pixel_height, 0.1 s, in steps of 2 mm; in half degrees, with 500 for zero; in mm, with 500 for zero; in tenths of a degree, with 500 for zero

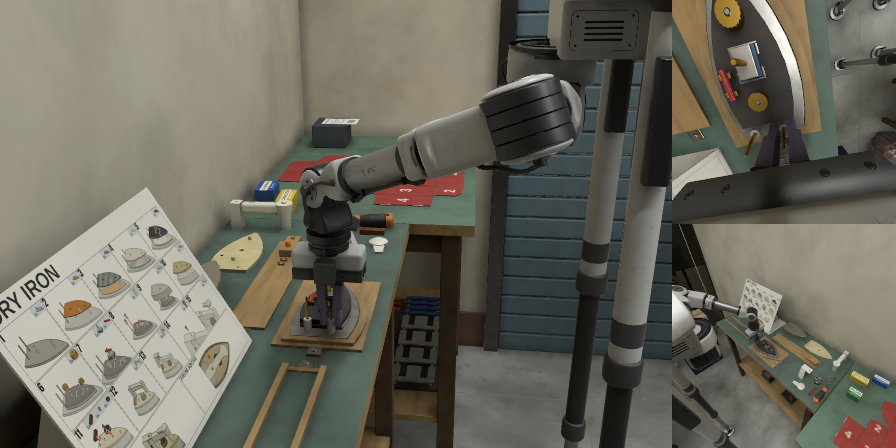R -25 555 1037, 0 100 0, 98 0 -19, 12. Base. Camera 1399, -1 36 93, 100 3 0

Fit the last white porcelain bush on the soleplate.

R330315422500500500515 B500500500
